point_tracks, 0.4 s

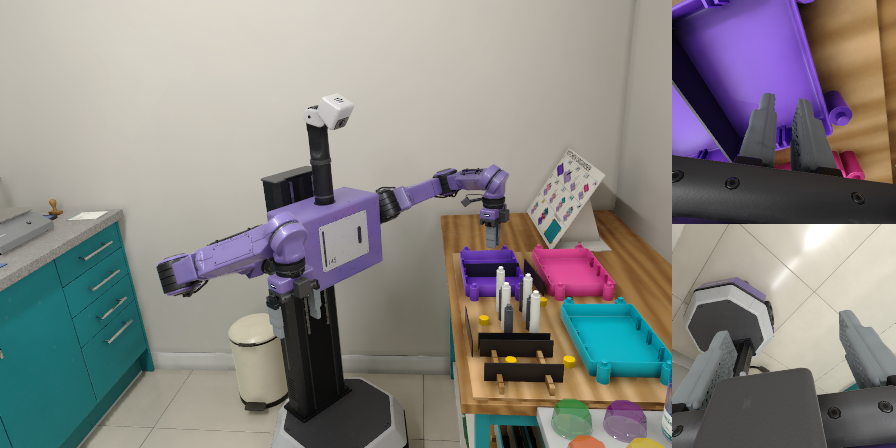R -86 218 1123, 9 94 34, -74 29 -61, 94. L 502 60 1610, 9 94 33, 64 -31 70, 18. Base. Camera 1550, -9 -94 -33
0: (289.8, 271.9, 1.083)
1: (315.8, 310.4, 1.158)
2: (275.8, 331.4, 1.088)
10: (492.4, 206.0, 1.570)
11: (494.5, 239.7, 1.623)
12: (489.5, 243.7, 1.596)
base: (0.000, 0.000, 0.000)

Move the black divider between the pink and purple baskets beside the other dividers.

0: (289.8, 272.0, 1.082)
1: (315.9, 310.5, 1.158)
2: (275.8, 331.5, 1.088)
10: (505.2, 204.7, 1.569)
11: (508.6, 238.9, 1.617)
12: (500.0, 241.9, 1.601)
